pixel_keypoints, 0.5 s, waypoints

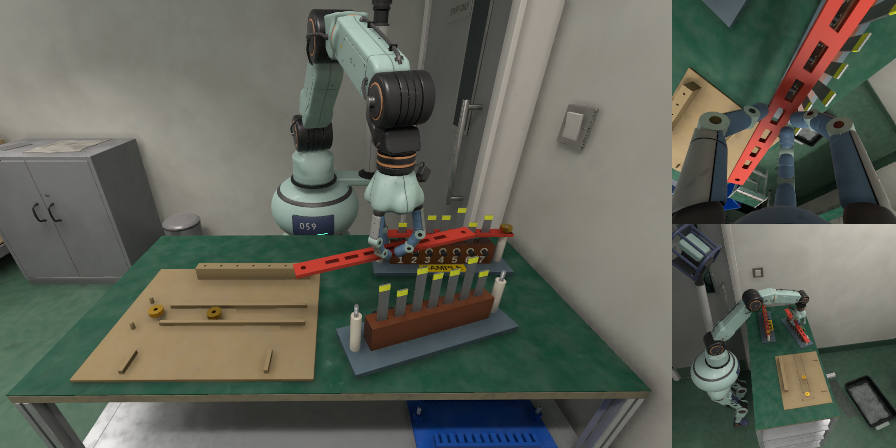R 98 43 557, 4 86 50, 27 48 -84, 24, tips 0 -29 147, 11 10 144, -11 11 144. Base. Camera 493, 0 -88 -47

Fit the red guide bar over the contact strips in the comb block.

R615442474601535449610546466t500514495i500491498m502490497 B500500500
